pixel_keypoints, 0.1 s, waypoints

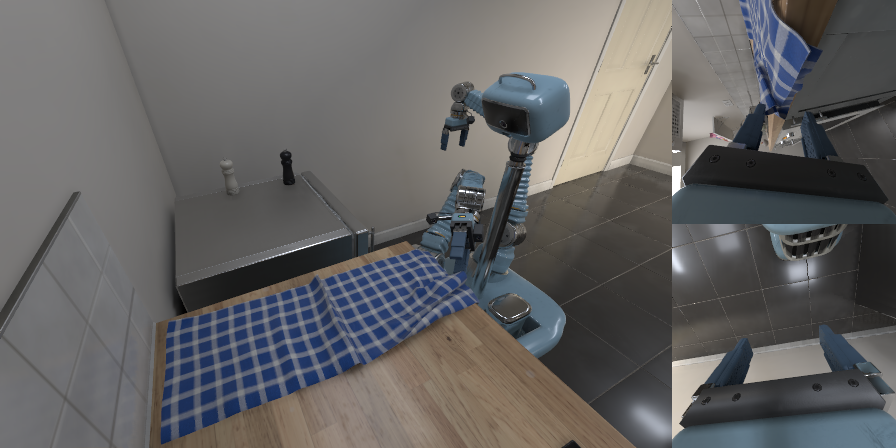R 523 -352 1359, 4 84 55, -91 25 -33, 94. L 294 92 731, -37 73 -57, 39 69 62, 51. Camera 1405, -4 -83 -55

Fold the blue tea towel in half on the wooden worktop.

R620340500625378500605385500 L617514487613587497606557483
